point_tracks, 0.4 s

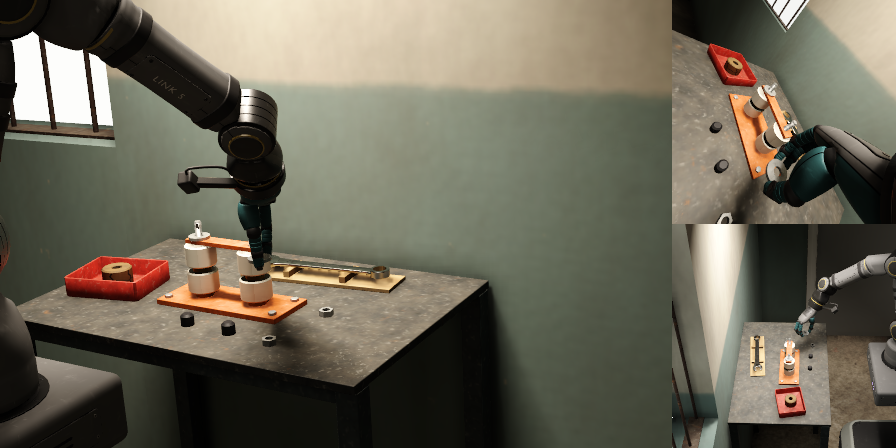R -96 40 1357, 7 96 28, 2 -28 96, 24, tips 13 21 104, 20 58 105, 5 57 105. Base. Camera 1319, -6 -96 -28
0: (250.6, 162.1, 1.323)
1: (257.4, 260.3, 1.336)
2: (260.5, 249.6, 1.378)
3: (0.013, 0.021, 0.104)
4: (0.020, 0.058, 0.105)
5: (0.005, 0.057, 0.105)
base: (0.000, 0.000, 0.000)

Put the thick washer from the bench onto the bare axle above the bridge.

0: (241.7, 123.1, 1.375)
1: (247.4, 216.4, 1.395)
2: (253.0, 210.0, 1.423)
3: (0.014, 0.027, 0.103)
4: (0.019, 0.054, 0.104)
5: (0.005, 0.055, 0.104)
